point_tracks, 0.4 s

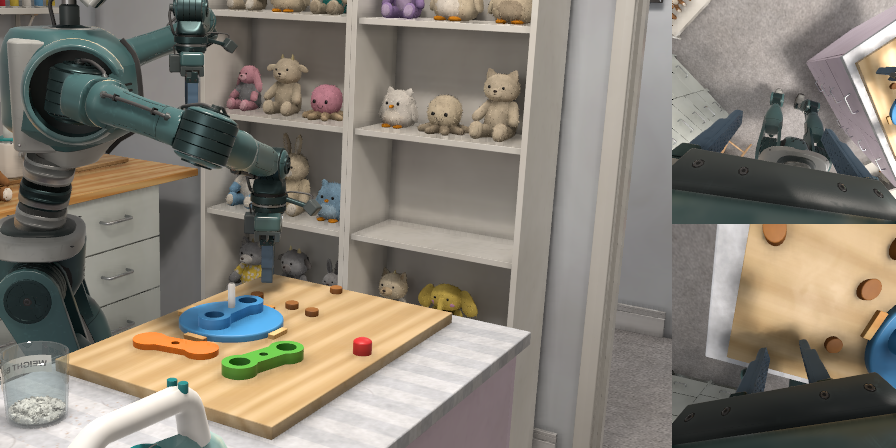R -129 91 1833, -3 97 24, 1 24 -97, 42. L -305 -243 2048, -3 97 24, 19 24 -95, 110. Base. Camera 585, 3 -97 -24
0: (268.0, 209.3, 1.804)
1: (267.8, 266.5, 1.863)
2: (265.9, 276.0, 1.803)
10: (190.1, 50.4, 2.020)
11: (191.9, 112.1, 1.987)
12: (188.9, 104.1, 2.110)
base: (0.000, 0.000, 0.000)

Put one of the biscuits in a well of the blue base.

0: (267.2, 208.0, 1.798)
1: (267.1, 265.5, 1.857)
2: (264.9, 274.9, 1.797)
